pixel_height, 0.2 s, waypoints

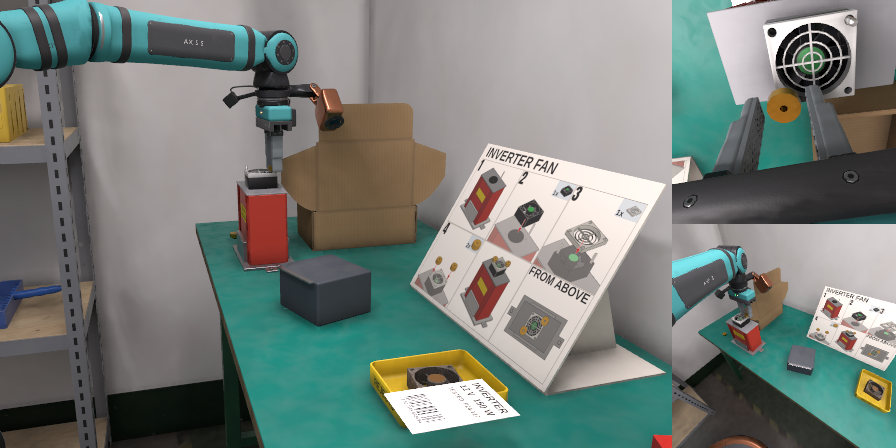R -128 205 1289, 0 100 0, -36 0 93, 34. Camera 411, 0 25 97, 100 0 0

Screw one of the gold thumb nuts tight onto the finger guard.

R273163206500494500500
